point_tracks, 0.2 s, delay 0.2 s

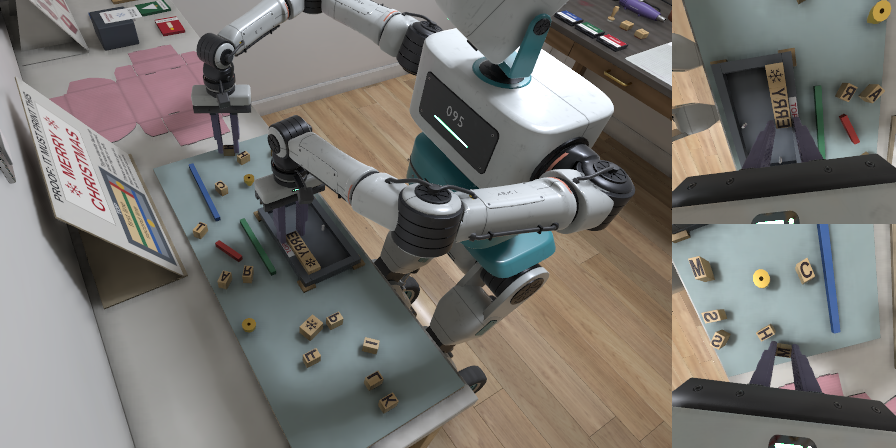R -270 -194 1190, -7 65 75, -99 4 -12, 27. L -96 18 1012, -7 65 76, -86 35 -37, 34. Base. Camera 1626, 7 -65 -75
0: (222.2, 105.8, 1.100)
1: (237.1, 145.7, 1.193)
2: (218.0, 146.1, 1.187)
10: (289.5, 192.1, 0.921)
11: (278.5, 236.0, 1.001)
12: (301.2, 226.9, 1.022)
base: (0.000, 0.000, 0.000)

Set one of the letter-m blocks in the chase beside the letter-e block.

0: (221.4, 99.0, 1.085)
1: (235.7, 140.0, 1.178)
2: (218.0, 140.4, 1.172)
10: (289.9, 189.0, 0.909)
11: (277.3, 234.0, 0.989)
12: (303.0, 224.3, 1.011)
